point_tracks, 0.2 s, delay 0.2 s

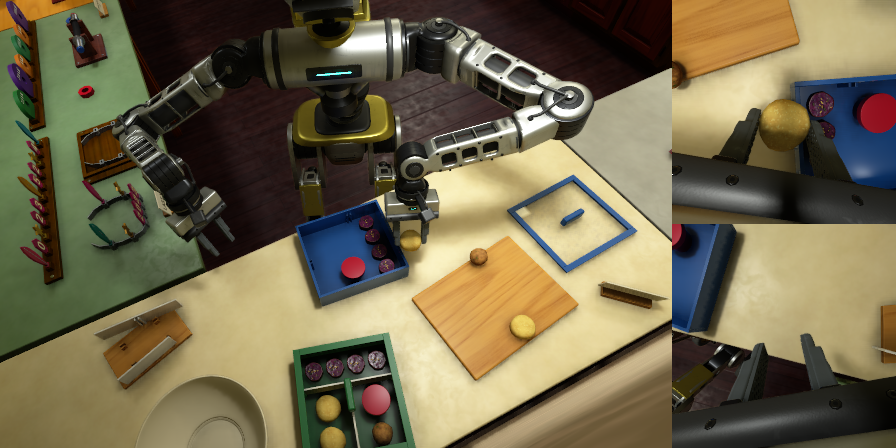R -256 43 929, 35 67 65, -63 69 -37, 36. L 171 33 958, 10 76 65, -100 7 6, 49. Base. Camera 940, -9 -53 -84
0: (189.2, 204.8, 0.850)
1: (229.3, 233.6, 0.939)
2: (211.0, 251.3, 0.918)
10: (410.4, 195.7, 0.880)
11: (394.2, 238.4, 0.960)
12: (424.6, 236.2, 0.956)
base: (0.000, 0.000, 0.000)

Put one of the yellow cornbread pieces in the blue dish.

0: (189.2, 204.9, 0.850)
1: (229.3, 233.7, 0.939)
2: (211.0, 251.4, 0.919)
10: (366.1, 187.4, 0.903)
11: (352.1, 228.2, 0.985)
12: (381.2, 229.2, 0.977)
